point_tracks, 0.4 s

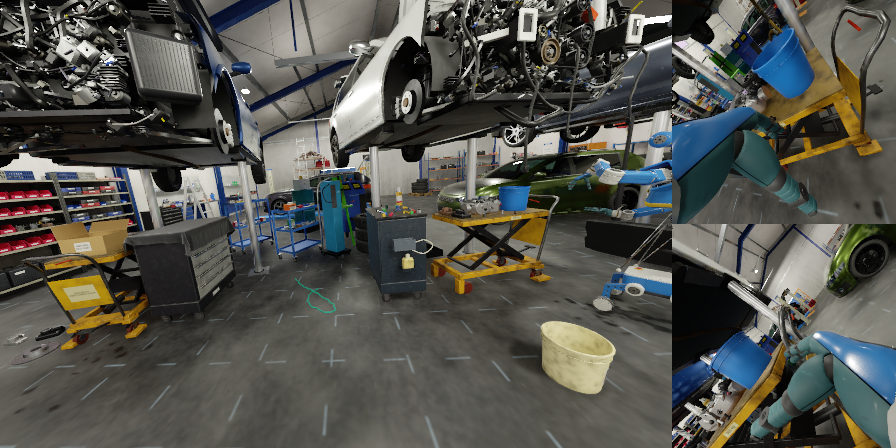R 2424 -137 2126, -98 -10 17, 19 -21 96, 96, tips 15 -12 123, 21 105 124, 4 107 125. L 2122 -310 1950, 9 98 20, 52 12 -84, 96, tips 15 12 123, 21 -106 124, 4 -106 125. Base. Camera 494, -9 -98 -20
0: (605.5, 209.7, 2.105)
1: (596.2, 209.5, 2.070)
2: (585.1, 207.7, 2.181)
3: (0.015, -0.012, 0.123)
4: (0.021, 0.105, 0.124)
5: (0.004, 0.107, 0.125)
10: (580.6, 173.4, 1.927)
11: (588.6, 187.4, 1.901)
12: (569.4, 187.5, 1.999)
13: (0.015, 0.012, 0.123)
14: (0.021, -0.106, 0.124)
15: (0.004, -0.106, 0.125)
base: (0.000, 0.000, 0.000)

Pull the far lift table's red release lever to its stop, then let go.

0: (605.5, 209.7, 2.105)
1: (596.2, 209.5, 2.069)
2: (585.1, 207.6, 2.181)
4: (0.022, 0.106, 0.124)
5: (0.004, 0.106, 0.125)
10: (580.6, 173.4, 1.926)
11: (588.7, 187.4, 1.901)
12: (569.5, 187.5, 1.998)
base: (-0.053, 0.111, 0.000)
